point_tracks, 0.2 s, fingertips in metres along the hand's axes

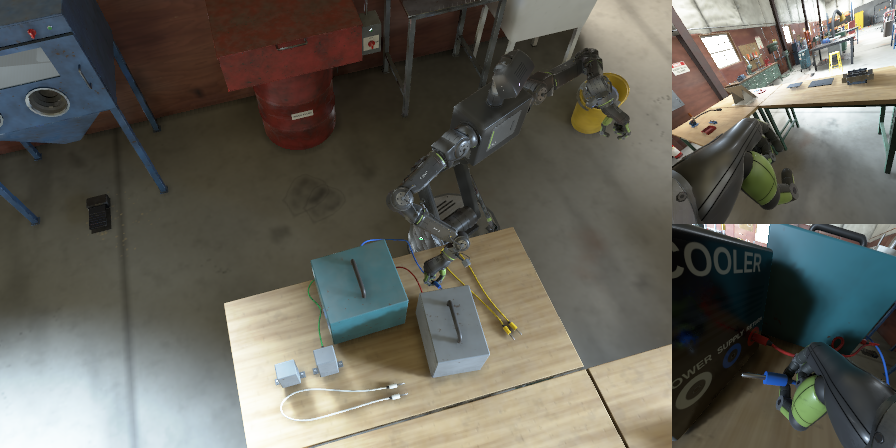R 395 250 2152, 2 82 57, -97 14 -17, 0, tips 16 40 105, 19 49 107, 6 45 62, -10 43 56, -22 42 51. L 1102 -339 2099, 7 82 57, -79 -30 53, 15, tips 17 -26 107, 17 -68 108, 6 -43 75, -10 -40 67, -21 -39 59. Base. Camera 2040, -6 -50 -86
0: (434.5, 261.5, 2.083)
1: (434.1, 284.0, 2.154)
2: (429.5, 284.8, 2.150)
3 thumb: (0.016, 0.040, 0.105)
4 index: (0.019, 0.049, 0.107)
5 middle: (0.006, 0.045, 0.062)
6 ring: (-0.010, 0.043, 0.056)
7 little: (-0.022, 0.042, 0.051)
10: (619.1, 109.4, 2.031)
11: (607.1, 136.9, 2.109)
12: (616.6, 138.8, 2.090)
13 thumb: (0.017, -0.026, 0.107)
14 index: (0.017, -0.068, 0.108)
15 middle: (0.006, -0.043, 0.075)
16 ring: (-0.010, -0.040, 0.067)
17 little: (-0.021, -0.039, 0.059)
base: (0.000, 0.000, 0.000)

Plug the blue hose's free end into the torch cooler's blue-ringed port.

0: (431.7, 263.1, 2.090)
1: (432.9, 283.7, 2.167)
2: (428.4, 284.9, 2.164)
3 thumb: (0.020, 0.057, 0.094)
4 index: (0.023, 0.033, 0.094)
5 middle: (0.006, 0.045, 0.063)
7 little: (-0.021, 0.042, 0.051)
10: (619.0, 109.3, 2.031)
11: (607.1, 136.8, 2.109)
12: (616.5, 138.7, 2.090)
16 ring: (-0.010, -0.040, 0.066)
